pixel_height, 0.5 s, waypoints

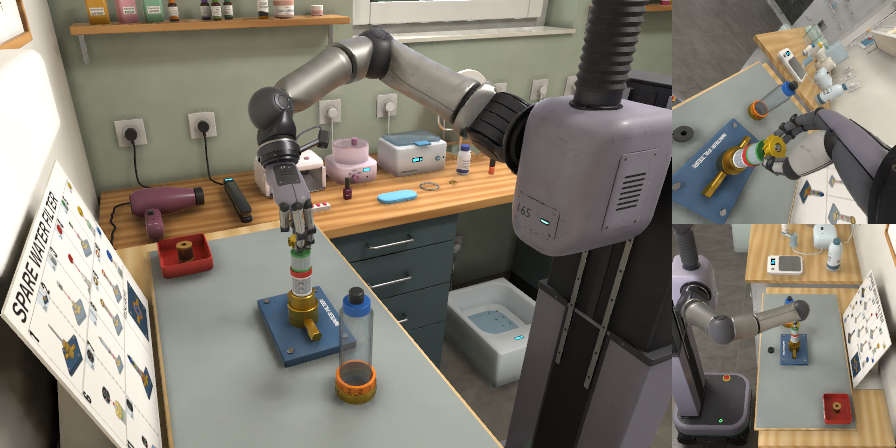R -59 349 650, 0 100 0, 31 0 -95, 27, tips 14 18 104, 21 58 105, 6 59 105, -8 36 47. Base. Camera 533, 0 45 89, 100 1 0

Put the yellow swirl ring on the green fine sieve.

R298237184500500500486t502520495i499491498m500491497r500500500 B500500500
